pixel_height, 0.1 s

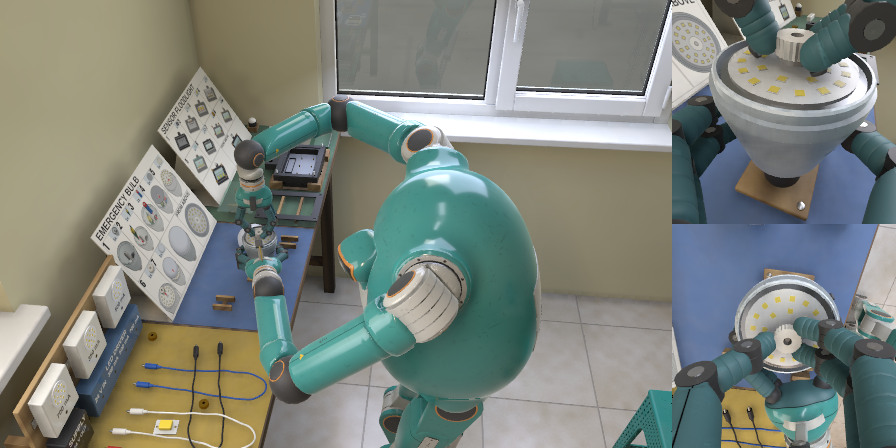R -229 1094 1364, -1 100 1, 100 1 5, 11, tips 0 -14 145, 12 15 146, -12 14 146. L -230 1159 1363, -20 27 94, 98 0 20, 70, tips 0 47 145, 12 -41 147, -12 -38 146. Base. Camera 1244, -2 62 79, 100 2 0

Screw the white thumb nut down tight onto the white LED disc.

R257230150500556500489t500513494i500488496m500490496 L259250084500500500485t500483499i500517498m500512498
